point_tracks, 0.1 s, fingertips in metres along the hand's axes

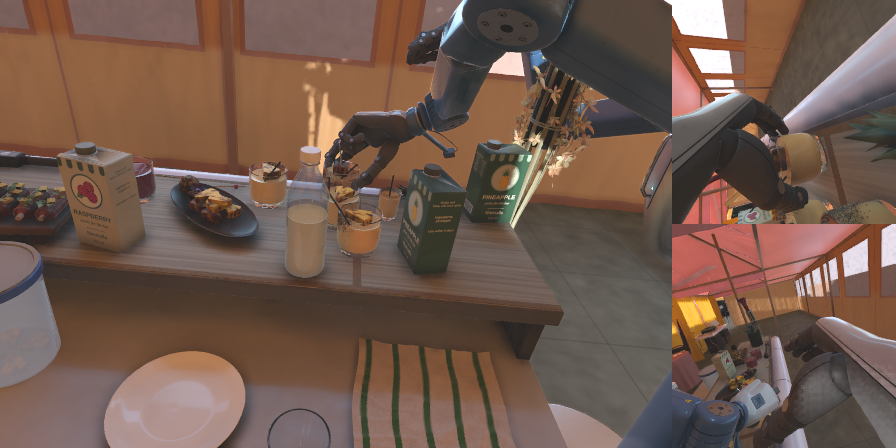R 255 -382 1011, -62 74 -25, -78 -57 25, 136, tips 21 -15 175, 30 148 177, 6 149 178, -18 150 173, -40 147 146. L 22 -121 1020, -69 73 1, 50 47 -73, 97, tips 21 -7 177, 34 -125 178, 9 -125 178, -14 -57 94, -30 -55 85. Camera 1558, 8 -86 -51
0: (468.2, 32.6, 1.041)
1: (469.0, 79.8, 0.992)
2: (414.1, 48.6, 1.030)
3 thumb: (0.021, -0.015, 0.175)
4 index: (0.030, 0.148, 0.177)
5 middle: (0.006, 0.149, 0.178)
6 ring: (-0.018, 0.150, 0.173)
7 little: (-0.040, 0.147, 0.146)
10: (378.0, 137.0, 1.019)
11: (356.9, 182.8, 0.978)
12: (332.2, 164.2, 1.063)
13 thumb: (0.021, -0.007, 0.177)
14 index: (0.034, -0.125, 0.178)
15 middle: (0.009, -0.125, 0.178)
16 ring: (-0.014, -0.057, 0.094)
17 little: (-0.030, -0.055, 0.085)

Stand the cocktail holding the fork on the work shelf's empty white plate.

0: (468.3, 32.6, 1.042)
1: (469.1, 79.8, 0.992)
2: (414.2, 48.5, 1.030)
10: (377.3, 138.5, 1.020)
11: (355.4, 183.9, 0.980)
12: (332.0, 165.9, 1.061)
13 thumb: (0.021, -0.008, 0.177)
14 index: (0.034, -0.124, 0.178)
15 middle: (0.009, -0.124, 0.178)
16 ring: (-0.014, -0.057, 0.093)
17 little: (-0.029, -0.055, 0.085)
